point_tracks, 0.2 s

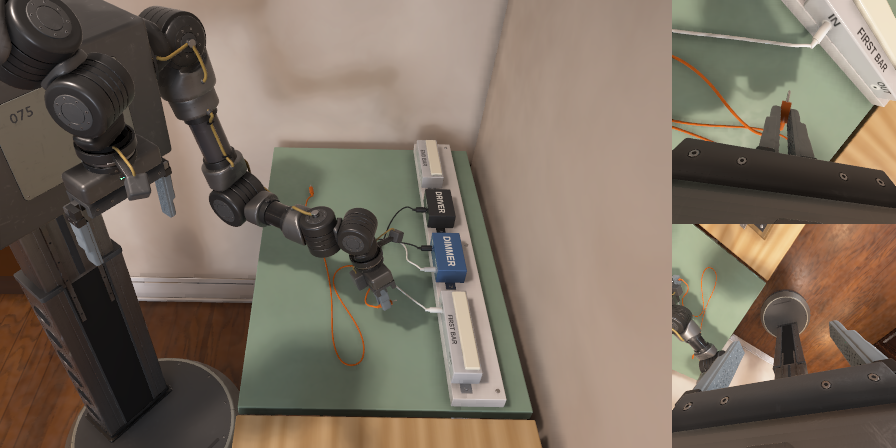R -275 8 794, -2 72 69, -63 53 -57, 110. L 105 172 1299, 30 75 59, 41 46 -79, 11. Base. Camera 1107, 2 -72 -69
0: (109.8, 158.1, 0.711)
1: (169.4, 204.6, 0.831)
2: (89.8, 256.0, 0.757)
10: (368.1, 261.8, 1.229)
11: (385.9, 304.4, 1.287)
12: (379.4, 296.7, 1.311)
base: (0.000, 0.000, 0.000)

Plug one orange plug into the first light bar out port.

0: (109.7, 158.0, 0.711)
1: (169.4, 204.5, 0.831)
2: (89.8, 255.9, 0.757)
10: (377.5, 282.4, 1.191)
11: (393.4, 327.8, 1.244)
12: (390.2, 322.0, 1.261)
